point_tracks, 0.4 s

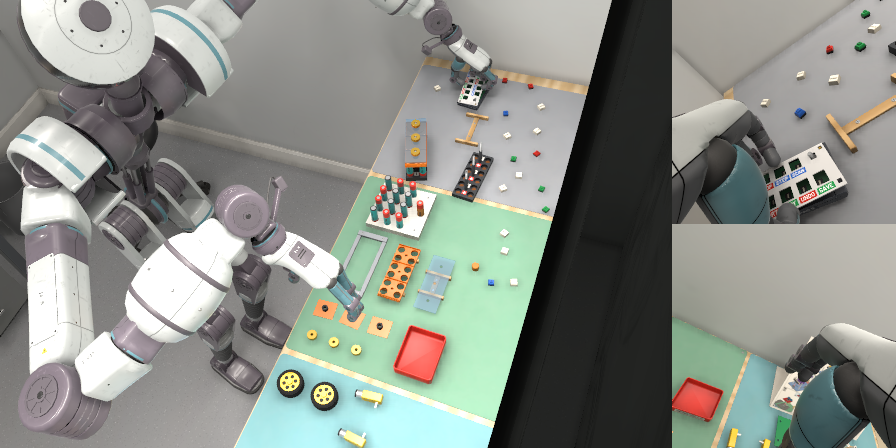R -23 131 1322, 14 56 81, 83 38 -40, 119, tips 21 -14 152, 30 130 154, 6 130 155. L 415 -419 2089, 14 56 82, -91 -25 33, 30, tips 24 -25 136, 24 -94 138, 9 -56 79. Base. Camera 1558, -14 -56 -82
0: (312.9, 258.5, 1.224)
1: (293.9, 276.2, 1.350)
2: (353.7, 306.5, 1.294)
3: (0.021, -0.014, 0.152)
4: (0.030, 0.130, 0.154)
5: (0.006, 0.130, 0.155)
10: (472.6, 55.1, 1.991)
11: (463.7, 83.6, 2.097)
12: (479.7, 86.6, 2.081)
13: (0.024, -0.025, 0.136)
14: (0.024, -0.094, 0.138)
15: (0.009, -0.056, 0.079)
base: (0.000, 0.000, 0.000)

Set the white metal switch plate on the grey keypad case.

0: (312.9, 258.5, 1.224)
1: (293.9, 276.2, 1.350)
2: (353.7, 306.6, 1.294)
10: (466.1, 58.4, 1.997)
11: (459.7, 87.2, 2.100)
12: (470.7, 89.4, 2.089)
13: (0.025, -0.030, 0.135)
14: (0.025, -0.086, 0.136)
